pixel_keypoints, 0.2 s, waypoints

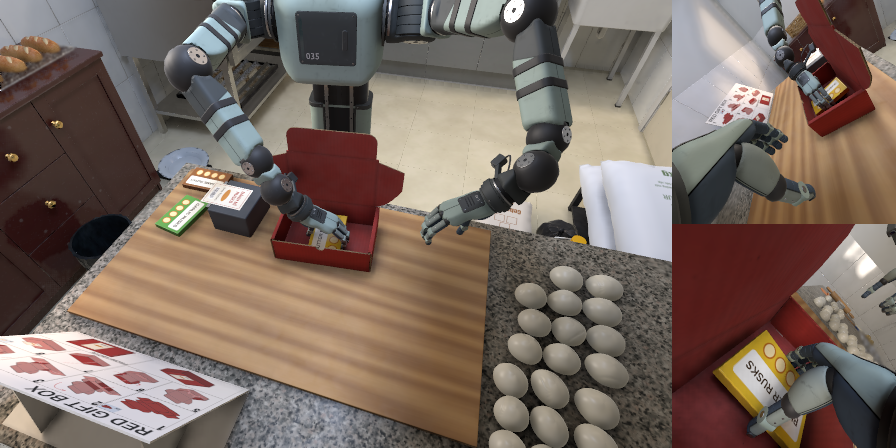R -22 29 948, 5 58 82, 98 13 -15, 80, tips 12 -8 104, 18 84 105, 3 84 105, -11 84 102. L 216 14 760, -12 61 78, 98 -4 19, 62, tips 12 -2 105, 18 -77 105, 3 -76 105, -10 -77 102. Base. Camera 1514, -2 -67 -75

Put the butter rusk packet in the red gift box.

R487476511474516508507523511t499514503i500491501m500497500r500499500 L629449500625508501584510499t500500500i500500500m500500500r500500500 B500500500
